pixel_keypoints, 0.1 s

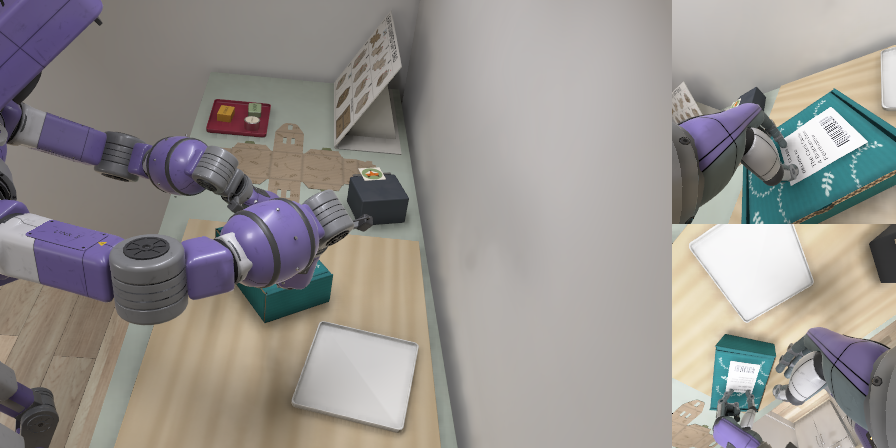R -87 57 1317, -33 -20 92, -19 97 14, 18, tips 15 30 124, 24 63 125, 6 64 126, -10 40 66. L -141 35 1530, -7 80 59, -85 27 -45, 18, tips 17 -23 124, 16 -70 125, 6 -43 73, -10 -40 65. Base. Camera 1038, 10 -81 -58

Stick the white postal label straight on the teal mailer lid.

R470572501453533501450558500t500500500i500501500r500500499 L432455502421530501440522503t498501501i500499500m500500499r500500500 B500500500
